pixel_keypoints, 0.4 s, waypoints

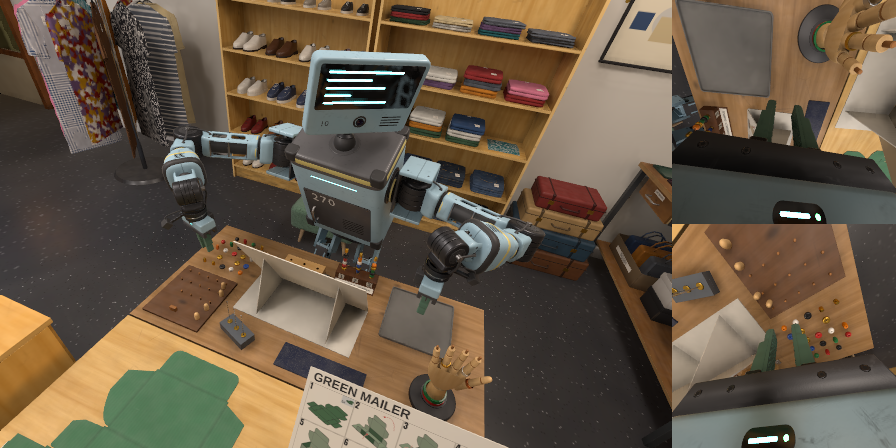R -420 70 1065, 1 78 62, -77 -39 50, 22. L 231 216 869, -11 79 60, -45 49 -74, 23. Base. Camera 1703, 10 -79 -60

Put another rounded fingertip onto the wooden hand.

R370519526382565521379553529 L598572500 B500500500
